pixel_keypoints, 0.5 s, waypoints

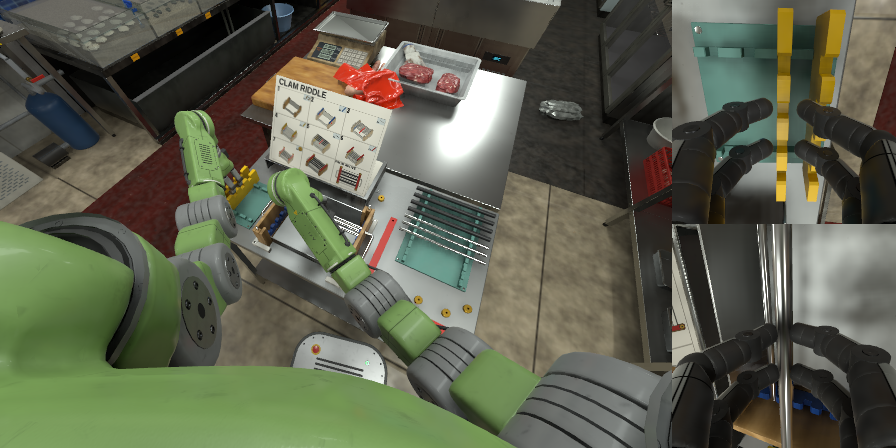R -62 -37 798, 17 17 97, -42 90 -9, 6, tips 18 -11 146, 18 11 146, -18 11 145, -18 -11 146. L -378 -135 875, 0 49 87, -89 -40 22, 17, tips 18 17 146, 18 -17 147, -18 -17 147, -18 17 146. Base. Head 13 60. Camera 791, 0 -50 -87

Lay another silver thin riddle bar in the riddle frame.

R470474531482484526479491527t500512495i500483492m500483492r500518491 L380406500389438502399446499t500500500i500500500m500500500r500500500 B500500500 E499499
